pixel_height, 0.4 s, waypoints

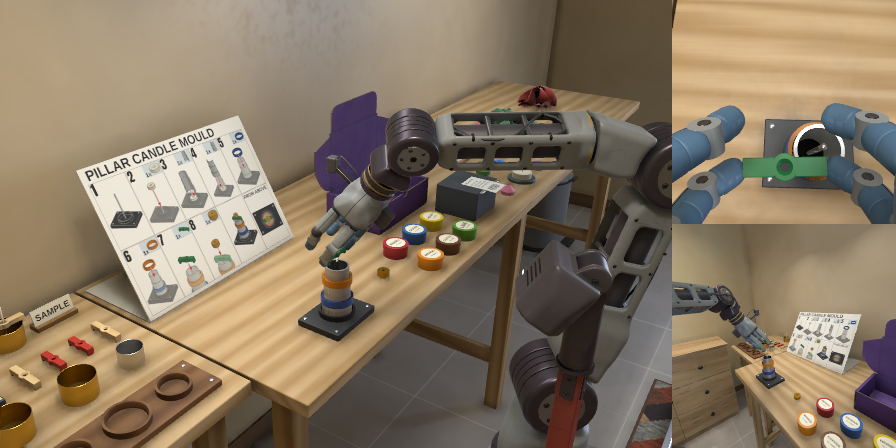R -10 523 1010, -48 82 31, 53 0 85, 45, tips 19 -30 147, 18 30 147, -18 33 147, -18 -33 147. Base. Camera 695, 0 43 90, 100 0 0

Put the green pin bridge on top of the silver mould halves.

R332238162501502500501t500500500i500501500m500487497r500513497 B500500500
